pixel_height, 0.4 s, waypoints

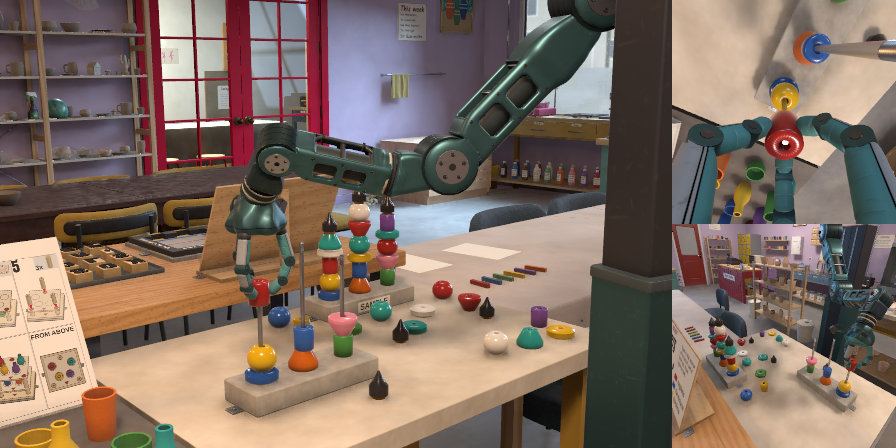R -132 346 1263, 1 100 0, 62 0 -78, 28, tips 0 -22 151, 19 11 152, -20 11 152. Base. Camera 549, 0 19 98, 100 1 0

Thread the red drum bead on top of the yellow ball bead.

R260322141500502500485t500528483i464481473m537478470 B500500500
